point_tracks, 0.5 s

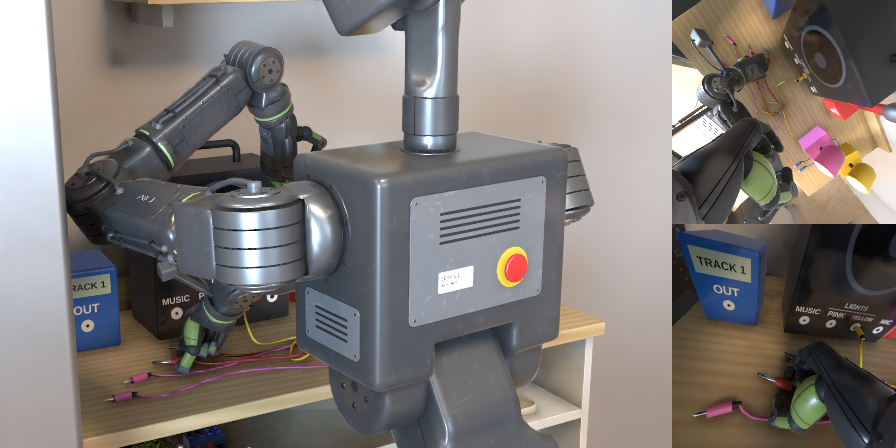R -250 229 1633, -39 90 16, -16 -24 96, 14, tips 18 24 106, 18 63 107, 6 44 74, -9 40 66, -21 39 59. L -31 -86 1595, 70 25 67, 44 -89 -13, 13, tips 17 -27 106, 17 -67 108, 6 -44 74, -10 -40 66, -21 -39 60. Base. Camera 627, 0 -97 -25
0: (206.3, 299.3, 1.613)
1: (178.4, 370.4, 1.617)
2: (178.3, 362.4, 1.649)
3: (0.018, 0.024, 0.106)
4: (0.018, 0.063, 0.107)
5: (0.006, 0.044, 0.074)
6: (-0.009, 0.040, 0.066)
7: (-0.021, 0.039, 0.059)
10: (256.9, 144.6, 1.515)
11: (319.5, 158.2, 1.593)
12: (310.3, 177.3, 1.597)
13: (0.017, -0.027, 0.106)
14: (0.017, -0.067, 0.108)
15: (0.006, -0.044, 0.074)
16: (-0.010, -0.040, 0.066)
17: (-0.021, -0.039, 0.060)
base: (0.000, 0.000, 0.000)

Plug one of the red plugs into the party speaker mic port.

0: (206.6, 300.1, 1.616)
1: (178.9, 369.6, 1.626)
2: (178.8, 364.3, 1.647)
3: (0.018, 0.033, 0.106)
4: (0.019, 0.055, 0.108)
6: (-0.010, 0.040, 0.066)
10: (256.8, 144.6, 1.515)
11: (319.5, 158.1, 1.593)
12: (310.1, 177.5, 1.597)
17: (-0.021, -0.039, 0.059)
